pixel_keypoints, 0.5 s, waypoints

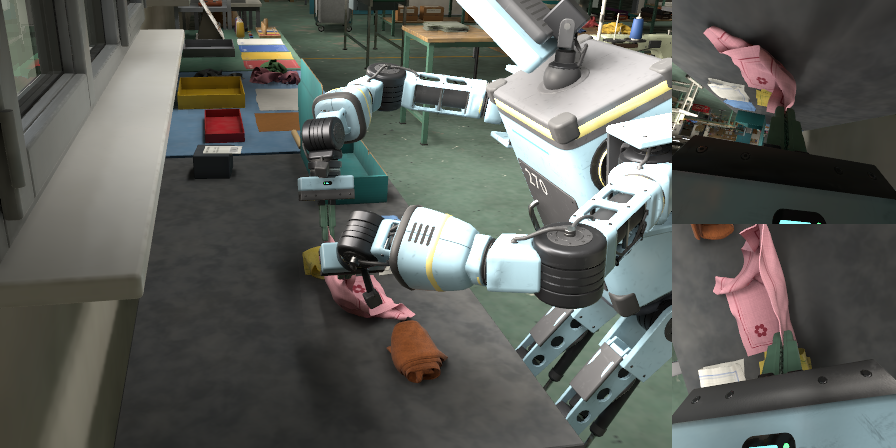R -16 23 1426, 5 100 3, -98 5 -17, 2. L 16 90 1277, -14 32 94, -99 5 -16, 2. Base. Camera 710, 2 -92 -40

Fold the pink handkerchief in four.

R469464509477548509464549508 L493584511481608510489607510 B500500500
